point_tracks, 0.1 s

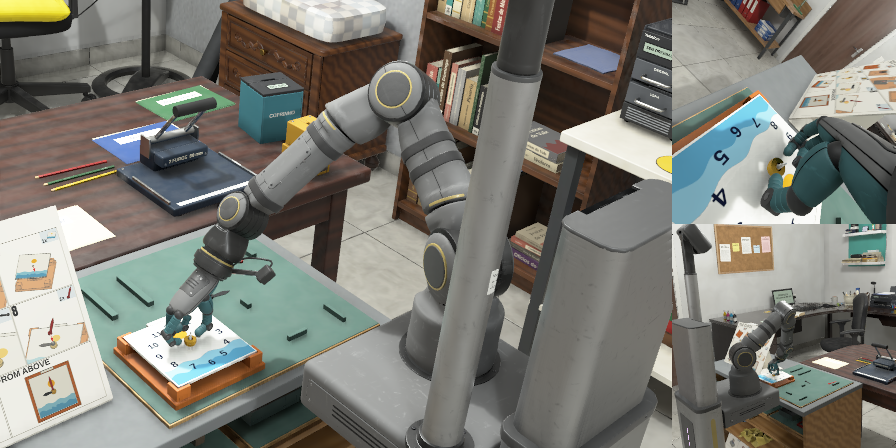R -233 183 1512, -10 86 49, -73 27 -63, 15, tips 14 20 91, 14 59 92, 5 37 62. Base. Camera 974, 10 -86 -49
0: (188.9, 276.0, 1.453)
1: (195.9, 336.0, 1.523)
2: (177.3, 343.8, 1.501)
3: (0.014, 0.020, 0.091)
4: (0.014, 0.059, 0.092)
5: (0.005, 0.037, 0.062)
base: (0.000, 0.000, 0.000)

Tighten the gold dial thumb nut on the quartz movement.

0: (189.8, 276.1, 1.454)
1: (191.7, 333.9, 1.528)
2: (184.0, 346.7, 1.497)
